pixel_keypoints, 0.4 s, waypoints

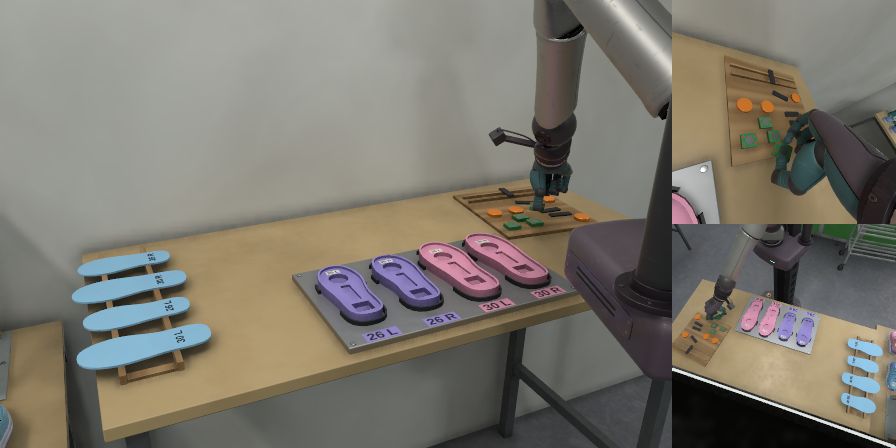R 423 -33 1308, 1 92 40, 37 -37 85, 11, tips 17 28 107, 18 65 108, 6 44 64, -10 41 58, -22 41 52. Base. Camera 555, -1 -92 -40

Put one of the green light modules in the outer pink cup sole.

R730411439724500444720494438t500504498i501495498m500500500r500500501l500500500
